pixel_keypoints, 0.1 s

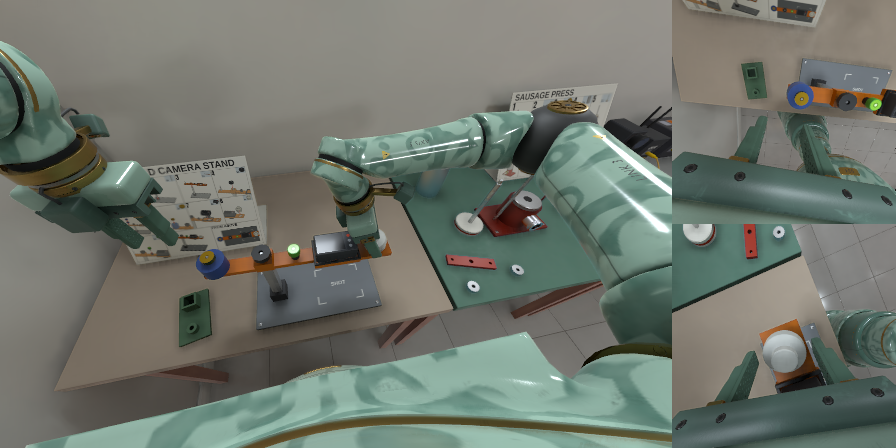R 82 30 490, 36 57 74, 3 79 -62, 68. L -277 21 336, 2 60 80, 100 -8 3, 43. Base. Camera 625, 0 -61 -79

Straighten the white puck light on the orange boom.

R520468500534497496539543504 L240427500 B500500500
